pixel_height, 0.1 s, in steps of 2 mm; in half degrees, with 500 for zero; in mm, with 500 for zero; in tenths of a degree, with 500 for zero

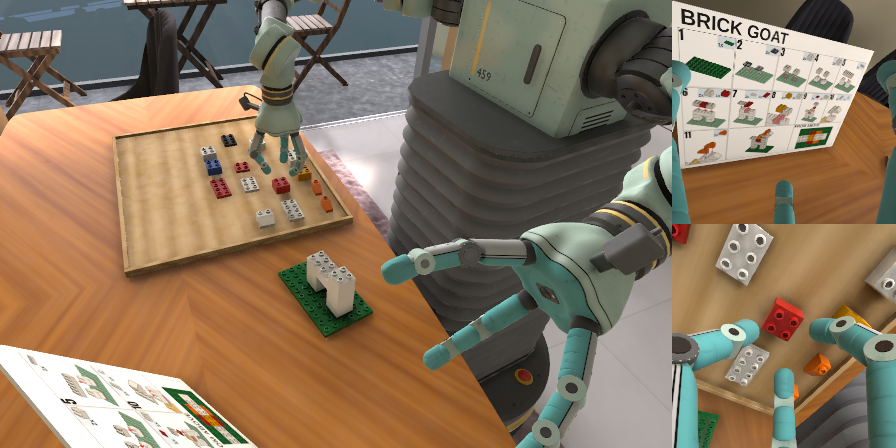R -95 533 812, 1 100 0, 90 -1 43, 45, tips 0 -30 146, 27 15 147, -27 15 146. L 100 296 195, -83 39 -41, -54 -76 36, 142, tips 0 82 147, 71 -41 147, -71 -41 147. Base. Camera 1345, 3 65 76, 100 -4 0

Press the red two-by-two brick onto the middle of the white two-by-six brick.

R280166404500500500499t500500500i500500500m500500500 L450356525 B500500500
